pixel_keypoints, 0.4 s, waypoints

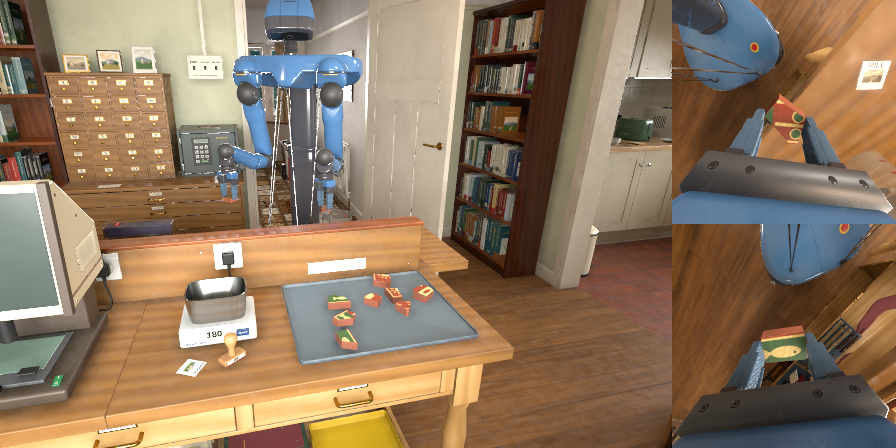R -527 -138 2001, 0 94 34, 88 16 -45, 57. L -51 -89 1866, 0 94 33, 65 26 -72, 53. Base. Camera 642, 0 -94 -34

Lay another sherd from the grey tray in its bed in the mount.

R401430444397467437409469447 L488432500492472503484467497 B500500500
